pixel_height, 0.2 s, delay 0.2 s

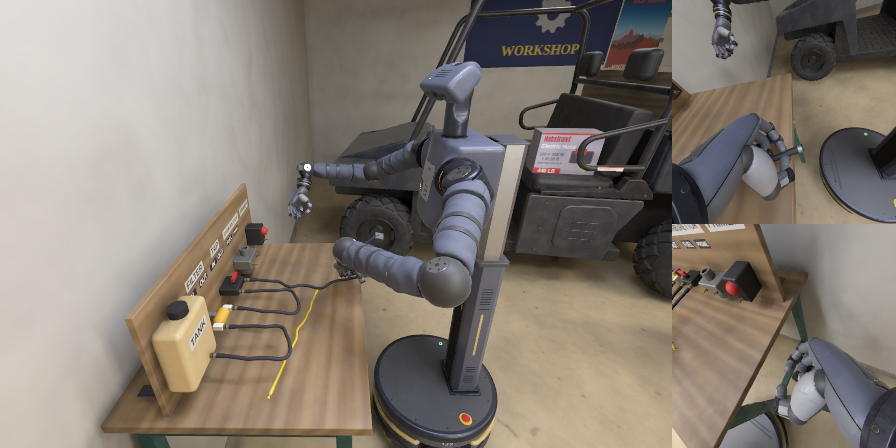R -150 580 1263, 45 64 -62, -88 42 -21, 10, tips 17 29 107, 17 65 108, 7 44 74, -10 40 66, -21 39 60. L 62 623 863, 34 94 9, 32 -3 -95, 0, tips 18 -36 106, 19 -55 109, 6 -44 65, -10 -41 58, -22 -41 53. Base. Camera 655, -1 44 90, 100 2 0

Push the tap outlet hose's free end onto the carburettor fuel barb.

R303216075500500500501t500500500i500501500m500500500r500500499l500500499 L351264050496448494500t503475482i506525480m500499498r499499498l500499498 B500500500
